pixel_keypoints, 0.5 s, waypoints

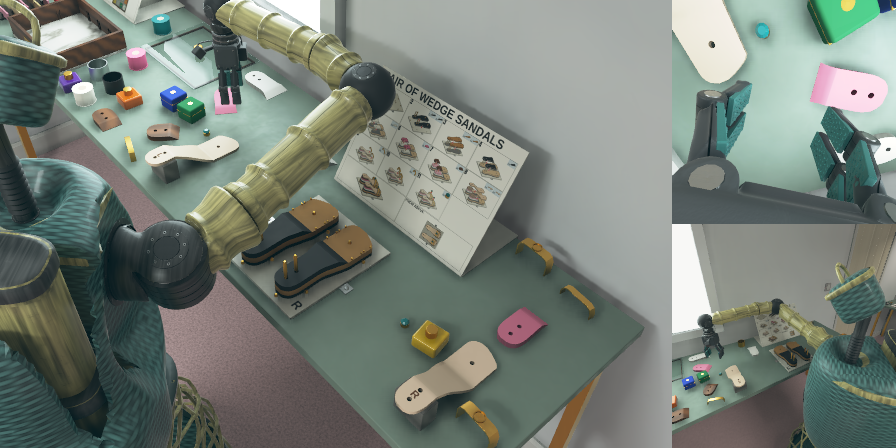R -271 -349 1831, 0 72 70, -5 -69 72, 74. Base. Camera 1138, 0 -71 -70

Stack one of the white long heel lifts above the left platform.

R405205545396276547421253540 B500500500
